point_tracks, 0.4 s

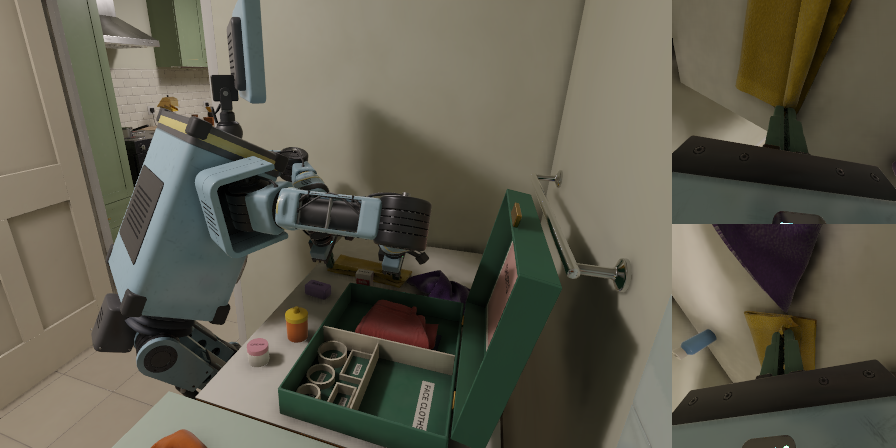R 183 152 1164, 16 66 74, -32 74 -59, 4. L -19 125 1236, 17 66 73, -30 74 -60, 4. Base. Camera 1389, 0 -93 -36
0: (393.6, 249.4, 1.075)
1: (396.4, 270.2, 1.171)
2: (394.6, 276.7, 1.157)
10: (321.9, 238.1, 1.149)
11: (328.0, 264.7, 1.229)
12: (330.3, 258.8, 1.243)
base: (0.000, 0.000, 0.000)

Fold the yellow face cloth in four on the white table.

0: (393.4, 251.2, 1.073)
1: (396.3, 271.8, 1.169)
2: (394.3, 278.8, 1.154)
10: (321.3, 239.5, 1.147)
11: (327.4, 266.4, 1.226)
12: (329.9, 259.9, 1.242)
